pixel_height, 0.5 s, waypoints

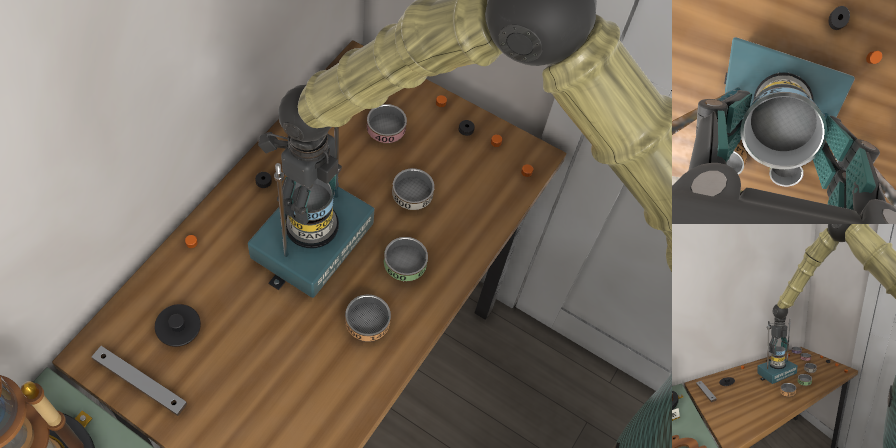R -42 1298 842, 0 100 1, 58 0 82, 78. Camera 1458, 0 86 52, 100 0 0

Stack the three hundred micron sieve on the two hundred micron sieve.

R309198148500500500490
